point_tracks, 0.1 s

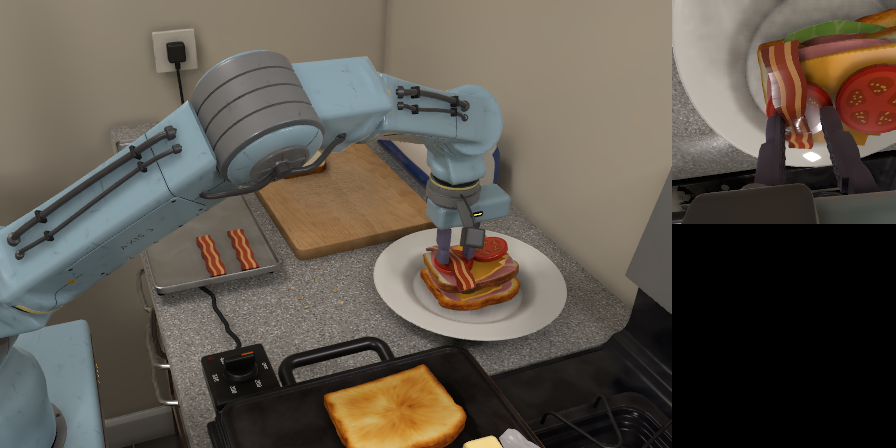R 151 40 995, 0 85 53, 94 -18 29, 28. Base. Camera 626, 1 -85 -52
0: (453.9, 174.7, 0.931)
1: (430.1, 255.8, 0.988)
2: (461.5, 249.0, 1.002)
base: (0.000, 0.000, 0.000)

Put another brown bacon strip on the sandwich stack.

0: (453.8, 174.4, 0.931)
1: (430.0, 255.5, 0.988)
2: (461.5, 248.6, 1.002)
